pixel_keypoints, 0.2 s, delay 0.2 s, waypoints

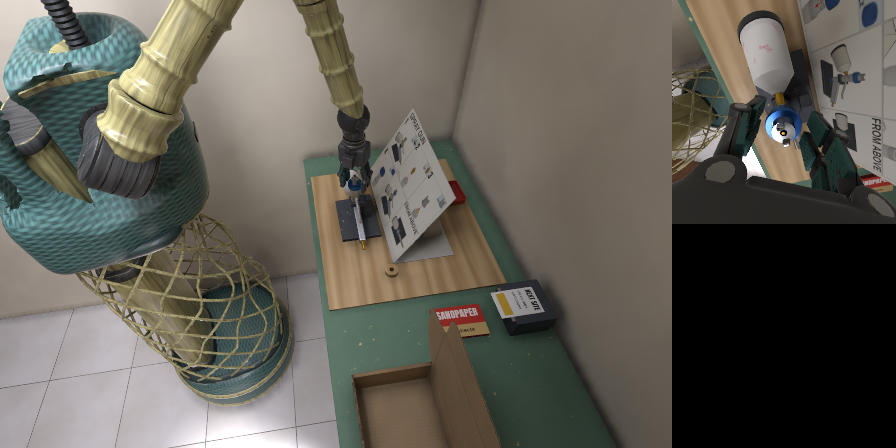R 59 -131 1186, 6 64 76, 90 30 -32, 56. Base. Camera 1014, -6 -64 -76

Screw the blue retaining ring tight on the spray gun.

R517384491501423497535438487 B500500500
